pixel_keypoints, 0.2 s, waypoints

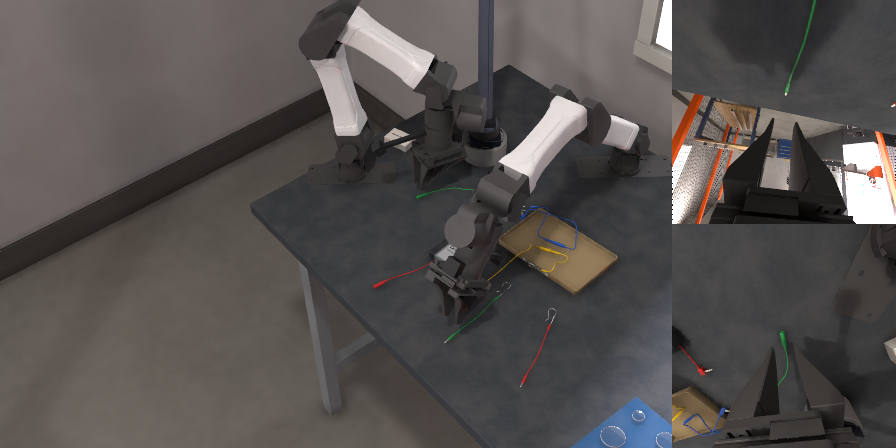R 180 -90 1911, 7 72 69, -42 -61 67, 26. L 216 165 1623, -40 88 26, 66 48 -58, 26. Camera 1343, -9 -70 -70

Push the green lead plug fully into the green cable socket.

R582371500586444501578428499 L644558506625653507606633507
